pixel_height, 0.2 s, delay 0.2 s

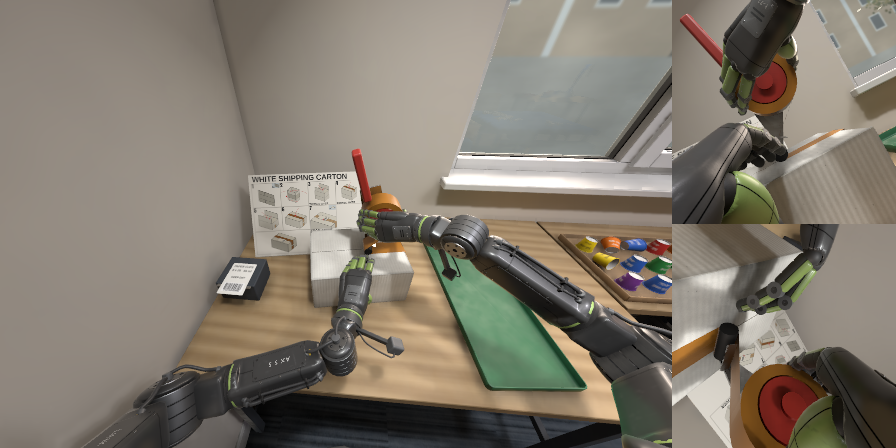R 128 358 485, -5 23 97, -96 25 -11, 96, tips 14 -9 123, 21 111 122, 4 108 124, -12 104 123, -28 101 104. L 89 495 389, 33 64 70, -6 75 -66, 88, tips 15 4 124, 21 -98 125, 4 -99 125, -12 -99 122, -28 -99 105. Base. Head -5 38. Camera 617, 0 61 79, 100 0 0

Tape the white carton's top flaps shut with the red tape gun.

R342221257502501464492t496521501i499462506m501488501r502490502l500500500 L372284097513502495501t500500500i500501500m500500500r500500500l500501500 B500500500 E500500
